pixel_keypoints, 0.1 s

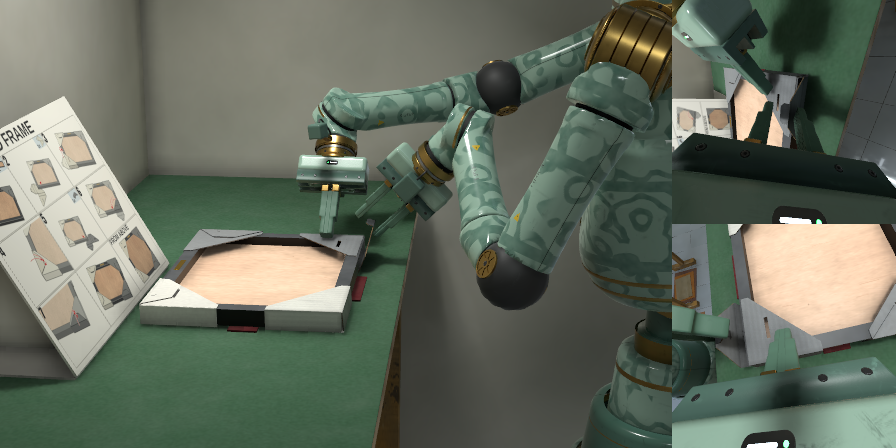R -15 8 1780, -10 91 -40, -99 -5 15, 0. L 57 -7 1742, -66 61 44, 67 74 -1, 30. Base. Camera 570, 0 -96 -29

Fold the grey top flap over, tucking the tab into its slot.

R498409500496509500484508500 L576414500533502500513471500 B500500500
